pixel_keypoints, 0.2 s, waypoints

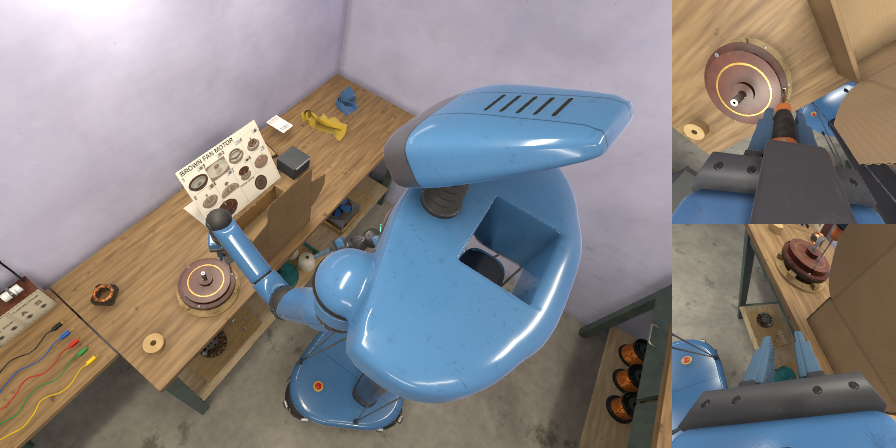R -63 140 1414, -87 40 27, -44 -89 -10, 30. L -381 110 1295, -13 53 83, 97 -9 21, 30. Base. Camera 1380, 11 -55 -83

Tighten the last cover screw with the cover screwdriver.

R510535500486562500480544500 L387519500394542500390548500 B500500500
